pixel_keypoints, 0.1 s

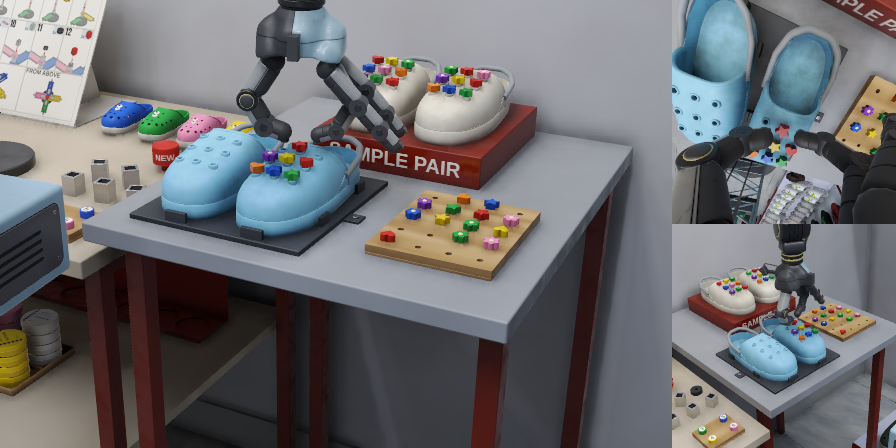R -45 -112 1356, -1 91 41, 99 7 -12, 24, tips 0 -25 158, 30 124 157, 0 22 160, -30 124 158. Camera 1386, 1 -92 -40

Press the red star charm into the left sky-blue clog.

R468234498452367498488369497t500501500i500501500m500501500r500500500
